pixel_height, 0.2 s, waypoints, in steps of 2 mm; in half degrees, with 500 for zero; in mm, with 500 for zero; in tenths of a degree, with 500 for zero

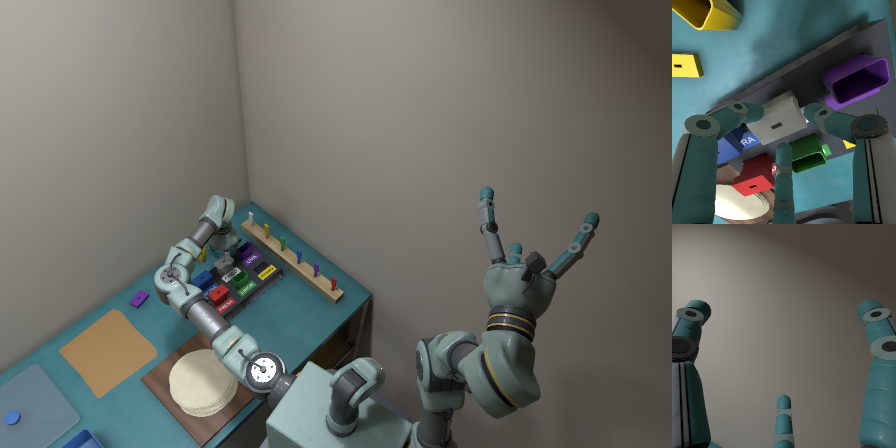R 322 552 482, 32 -18 93, 87 44 -22, 142, tips 0 -82 147, 71 41 147, -71 41 147. L -276 1411 1025, -3 100 -1, 66 2 75, 46, tips 0 31 147, 27 -15 147, -28 -16 146. Base. Camera 1533, 5 76 64, 100 -7 0

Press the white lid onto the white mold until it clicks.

R529223491i500500500m500500500 L222258063501500497471t500485500i488507500m512507500 B500500499
